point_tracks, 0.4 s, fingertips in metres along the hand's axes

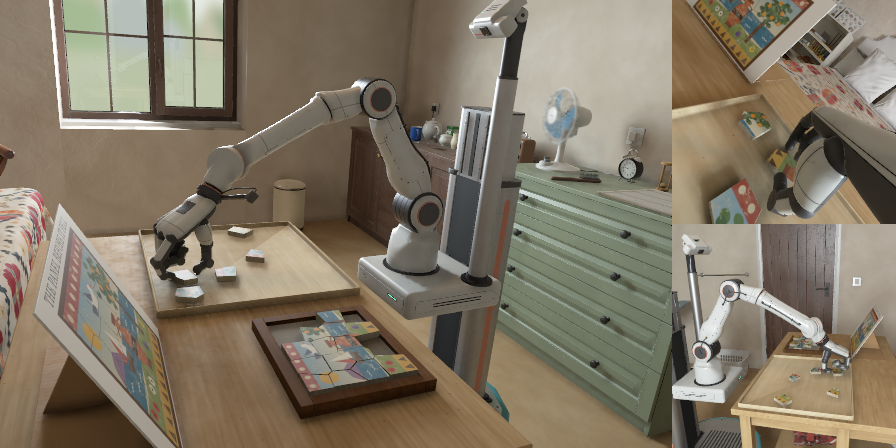R -356 126 1251, -9 96 28, -68 15 -72, 28, tips 23 32 155, 23 101 157, 9 62 105, -14 57 94, -30 56 85. Base. Camera 529, 7 -95 -30
0: (183.5, 228.0, 1.218)
1: (192.1, 274.5, 1.268)
2: (174.1, 279.1, 1.234)
3 thumb: (0.023, 0.032, 0.155)
4 index: (0.023, 0.101, 0.157)
5 middle: (0.009, 0.062, 0.105)
6 ring: (-0.014, 0.057, 0.094)
7 little: (-0.030, 0.056, 0.085)
base: (0.000, 0.000, 0.000)

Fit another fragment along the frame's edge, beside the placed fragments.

0: (183.4, 228.4, 1.218)
1: (190.2, 275.3, 1.266)
2: (175.6, 279.0, 1.237)
3 thumb: (0.024, 0.039, 0.155)
4 index: (0.023, 0.097, 0.157)
6 ring: (-0.014, 0.057, 0.093)
